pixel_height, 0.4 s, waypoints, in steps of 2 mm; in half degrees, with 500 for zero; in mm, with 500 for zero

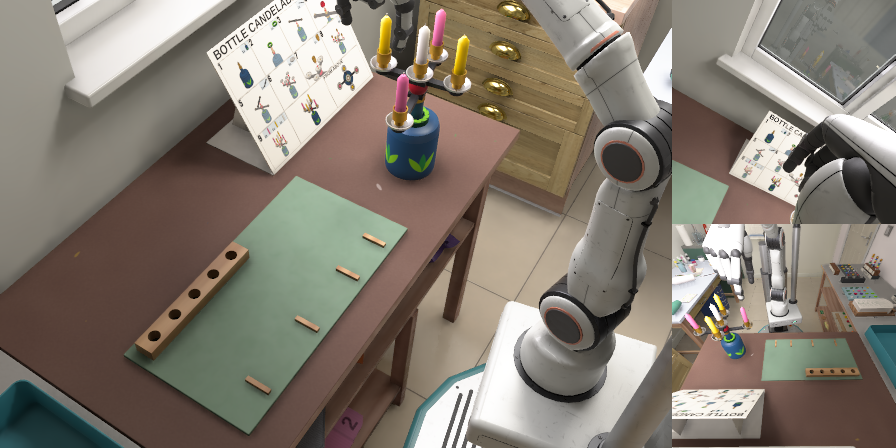R 66 710 1067, 0 100 0, -76 0 65, 60, tips 21 11 177, 21 122 178, 9 62 105, -14 57 94, -30 55 84. Camera 1934, 1 75 66, 100 -1 0

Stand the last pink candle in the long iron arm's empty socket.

done
